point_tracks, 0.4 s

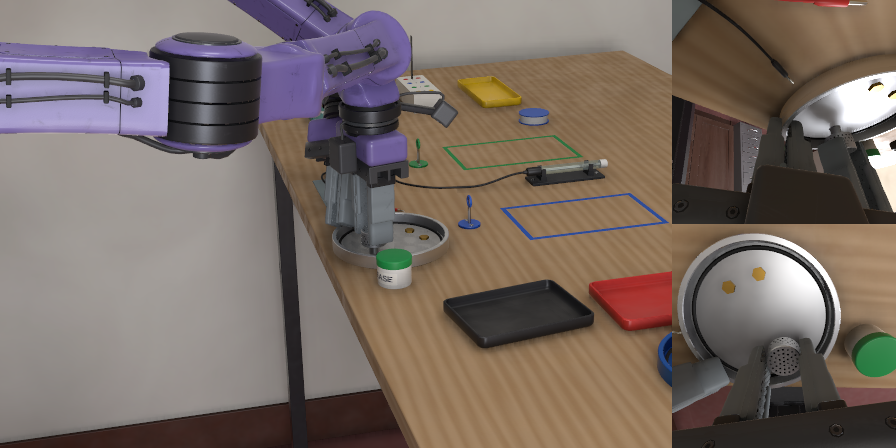R 44 4 1307, 4 92 38, 39 34 -86, 29. L 6 -10 1372, -8 98 -19, 78 -6 -63, 7. Camera 534, -4 -93 -38
0: (369.6, 128.7, 1.261)
1: (364.0, 219.6, 1.328)
2: (381.5, 233.8, 1.286)
10: (347.4, 121.3, 1.395)
11: (348.6, 214.4, 1.364)
12: (331.7, 215.8, 1.381)

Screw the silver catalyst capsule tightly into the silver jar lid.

0: (369.6, 129.6, 1.262)
1: (383.4, 220.7, 1.325)
2: (361.7, 234.3, 1.290)
10: (347.4, 121.8, 1.395)
11: (348.9, 214.9, 1.364)
12: (331.6, 216.3, 1.381)
